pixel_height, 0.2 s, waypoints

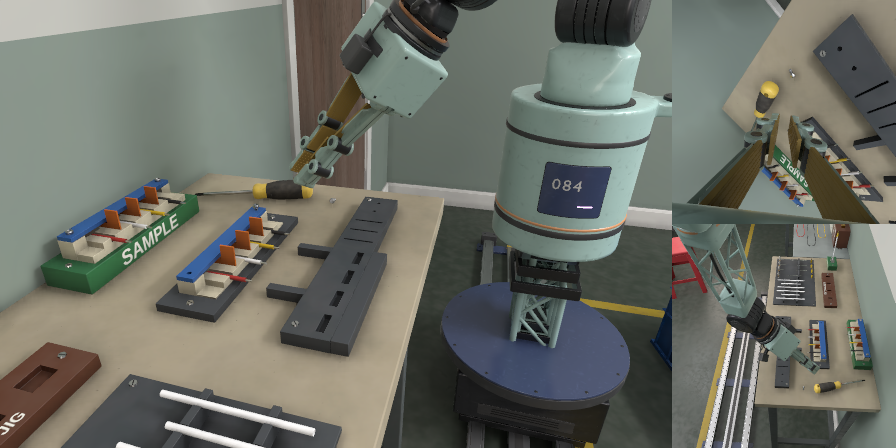R -47 257 689, -59 79 19, 26 40 -88, 17. Base. Camera 336, -1 46 89, 100 2 0

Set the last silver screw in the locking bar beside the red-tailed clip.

R311165077476531496500 B500500500
